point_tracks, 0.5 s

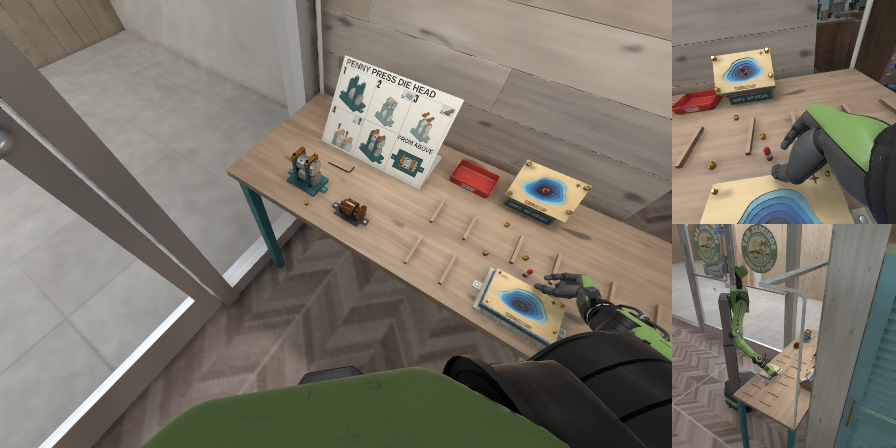R 553 155 760, -39 2 92, 83 -42 36, 15, tips 15 25 125, 16 68 126, 7 43 74, -10 40 66. Base. Head -8 58. Camera 782, 0 -53 -85
0: (600.6, 290.6, 0.650)
1: (540.3, 284.8, 0.754)
2: (547.9, 278.2, 0.767)
3: (0.015, 0.025, 0.125)
4: (0.016, 0.068, 0.126)
5: (0.007, 0.043, 0.074)
6: (-0.010, 0.040, 0.066)
base: (0.000, 0.000, 0.000)
head: (-0.141, 1.011)

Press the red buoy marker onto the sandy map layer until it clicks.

0: (587.4, 281.4, 0.676)
1: (532.0, 274.2, 0.783)
2: (540.0, 267.7, 0.793)
4: (0.015, 0.068, 0.126)
5: (0.006, 0.043, 0.073)
